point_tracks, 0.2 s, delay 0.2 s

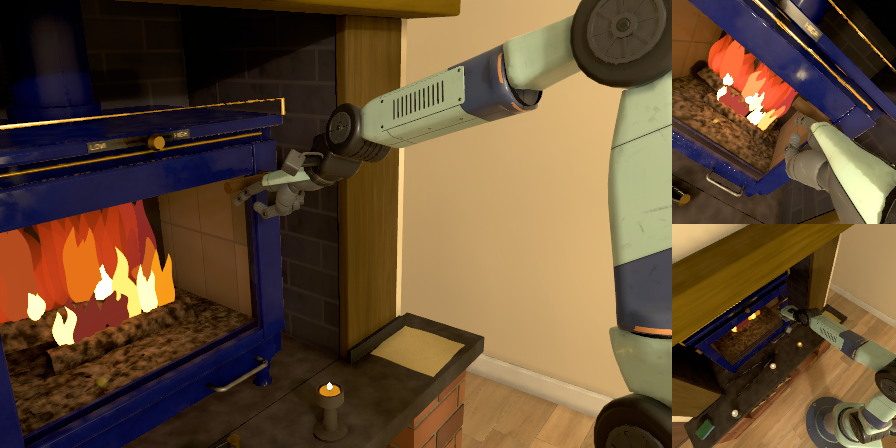R -99 11 917, -18 88 44, -76 -41 51, 0, tips 26 84 87, 23 137 104, 5 40 64, -9 37 58, -21 38 55. Camera 1332, -1 -95 -30
0: (285.6, 162.5, 0.864)
1: (279.4, 231.9, 0.912)
2: (271.0, 226.8, 0.922)
3: (0.026, 0.084, 0.087)
4: (0.023, 0.137, 0.104)
5: (0.005, 0.040, 0.064)
6: (-0.009, 0.037, 0.058)
7: (-0.021, 0.038, 0.055)

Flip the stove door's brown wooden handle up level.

0: (285.3, 156.4, 0.861)
1: (278.1, 225.9, 0.910)
2: (269.7, 220.7, 0.920)
3: (0.027, 0.084, 0.087)
4: (0.027, 0.144, 0.095)
6: (-0.010, 0.037, 0.058)
